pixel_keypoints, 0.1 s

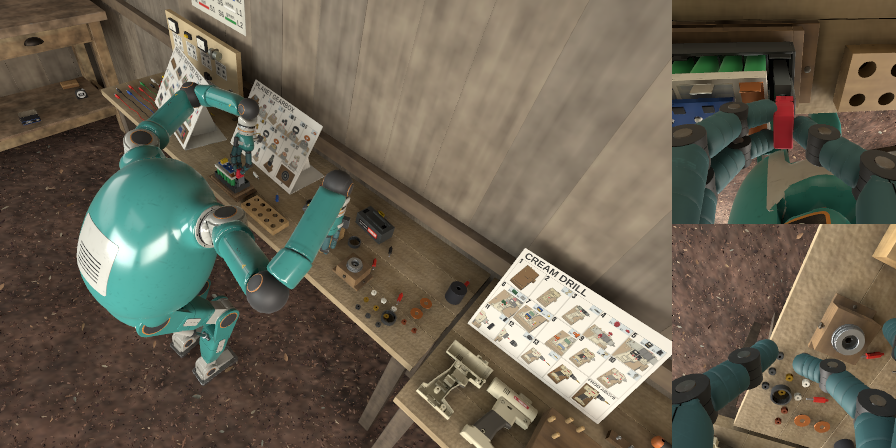R -23 64 1101, -12 68 73, 30 -67 68, 39, tips 0 -13 146, 12 74 147, -12 13 146. L -360 -207 1461, -25 82 52, 70 52 -49, 7, tips 0 12 145, 12 -13 146, -12 -12 147. Base. Camera 1075, 11 -68 -73

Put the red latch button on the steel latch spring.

R496489500487545498494520503t500500500i500499500m500500500 L407374496406418502403416498t500482491i500515494m500516493 B500500500
